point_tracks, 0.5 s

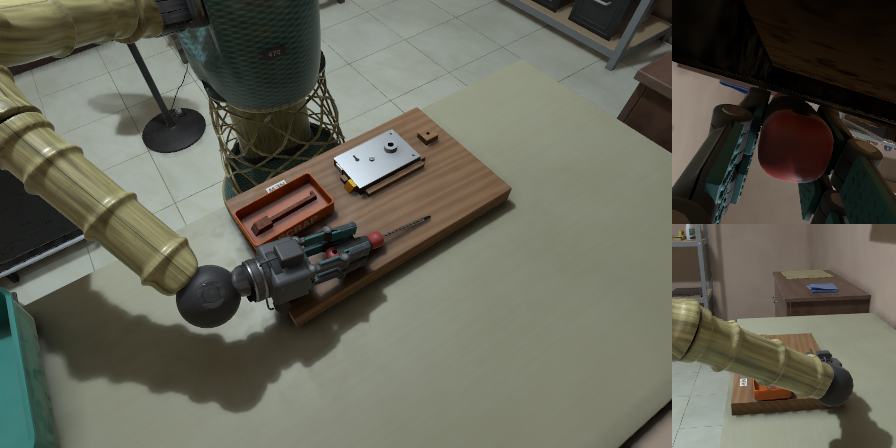R 24 36 669, 87 -28 40, -47 -70 53, 31. Base. Camera 640, -6 -57 -82
0: (281.2, 269.6, 0.621)
1: (357.5, 257.3, 0.656)
2: (342.0, 234.1, 0.683)
base: (0.000, 0.000, 0.000)

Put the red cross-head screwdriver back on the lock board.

0: (281.9, 270.4, 0.625)
1: (361.8, 264.3, 0.653)
2: (338.8, 229.9, 0.694)
